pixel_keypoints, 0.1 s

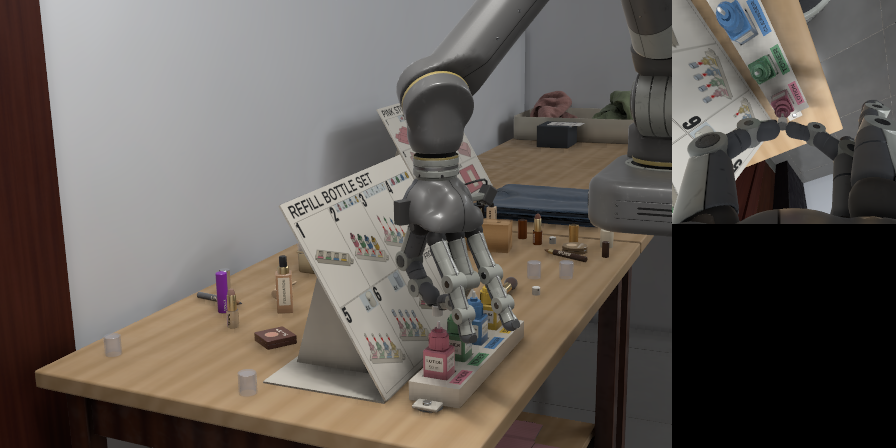R 138 108 1285, 4 97 23, 53 17 -83, 6, tips 0 -17 158, 30 108 171, 0 12 160, -30 97 176. Base. Camera 543, -3 -97 -24

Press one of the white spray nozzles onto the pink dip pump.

R599489500596616498605621502t500507496i500500500m500490494r500500500 B500500500
